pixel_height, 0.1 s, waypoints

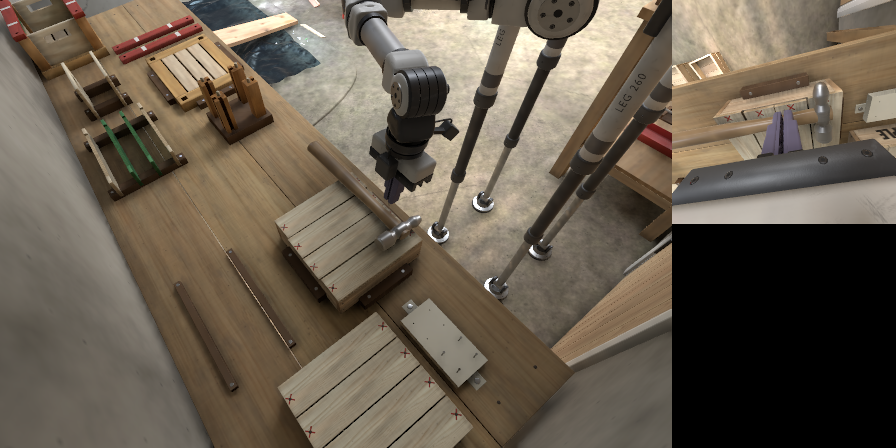R 67 576 433, -12 99 -6, 60 2 -80, 2. Base. Camera 686, -6 84 54, 100 7 0

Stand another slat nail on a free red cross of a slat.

R392198106500500500498 B500500500
